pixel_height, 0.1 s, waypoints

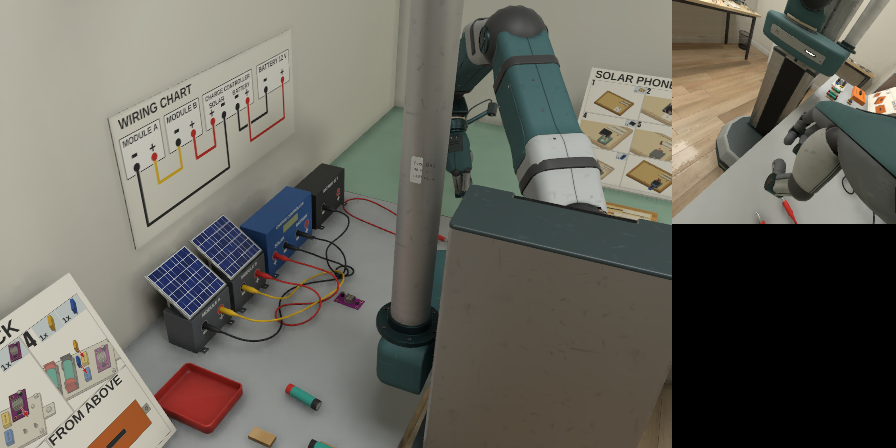R 280 662 1126, 27 96 -7, -23 0 -97, 14, tips 17 27 107, 17 67 108, 6 43 74. Base. Camera 811, 0 54 84, 100 0 0

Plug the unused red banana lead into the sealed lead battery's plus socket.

R425218084501481501501t500499500i500500500m500500500 B501500500
